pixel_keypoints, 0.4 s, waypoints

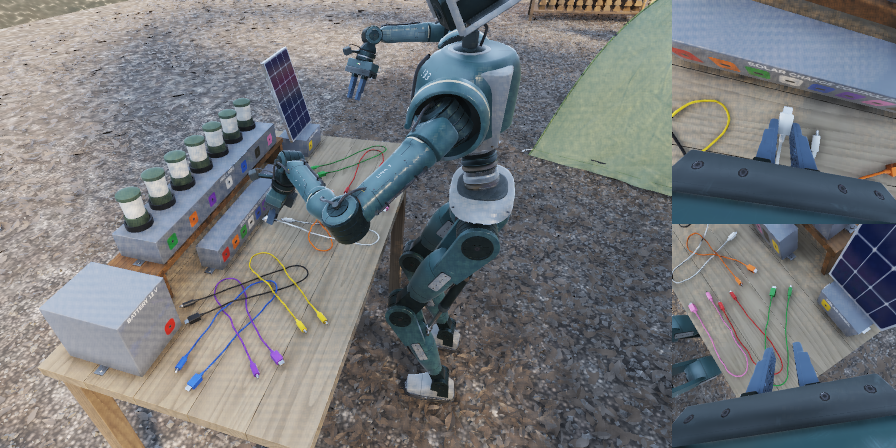R 65 -461 1566, -28 92 26, -74 -38 56, 26. L -186 -19 1278, -32 68 66, 30 -59 75, 17. Base. Camera 813, -5 -79 -61

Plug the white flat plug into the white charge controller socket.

R527257500 L441452510434494504430499514 B500500500
